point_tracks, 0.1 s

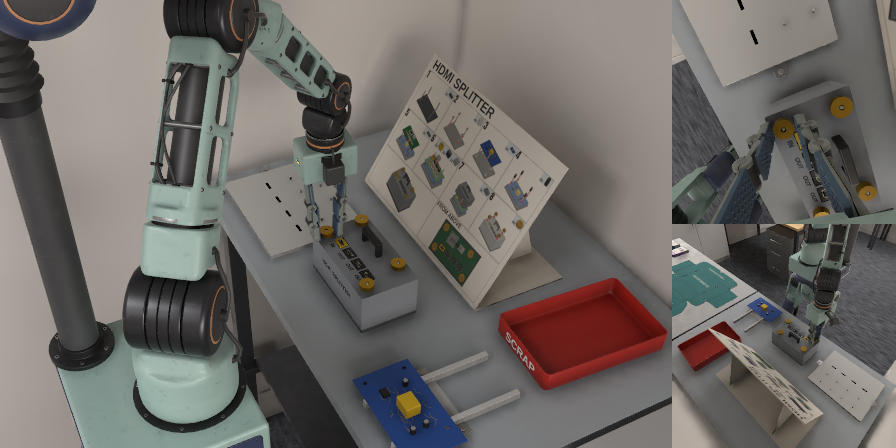R -17 3 1570, 0 76 65, 94 -23 26, 29. Base. Camera 1970, 0 -77 -64
0: (324.6, 170.6, 1.492)
1: (312.4, 227.8, 1.564)
2: (338.4, 221.5, 1.577)
base: (0.000, 0.000, 0.000)

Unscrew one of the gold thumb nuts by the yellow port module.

0: (324.6, 170.7, 1.492)
1: (314.9, 226.6, 1.567)
2: (336.0, 223.0, 1.574)
